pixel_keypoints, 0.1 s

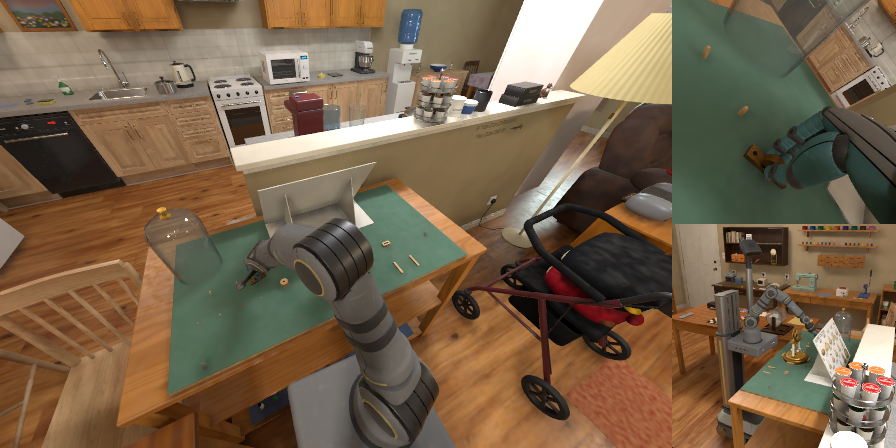R -261 170 738, 0 73 68, -67 -50 54, 5, tips 13 30 105, 21 47 107, 6 49 106. Base. Camera 660, 0 -73 -68

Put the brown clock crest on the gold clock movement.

R411540500421578504420573497t501510496i499497497m499494497 B500500500
